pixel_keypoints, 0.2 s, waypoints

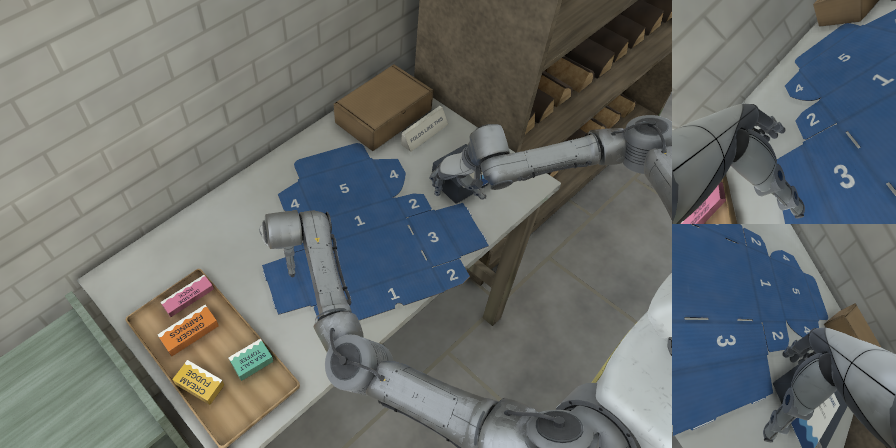R 321 -80 1647, 34 55 77, -83 -20 52, 103, tips 9 -8 134, 25 111 135, 7 111 135, -11 111 131. L -125 74 1571, 10 67 73, 41 64 -65, 103, tips 9 8 134, 25 -111 135, 6 -110 135, -11 -111 131. Base. Camera 2173, -4 -59 -81

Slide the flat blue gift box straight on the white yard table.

R610422517638469519600457513t501507500i500493500m500493500r500496500 L442505518458574521443532513t502490500i500510500m500510500r500510500 B500500500
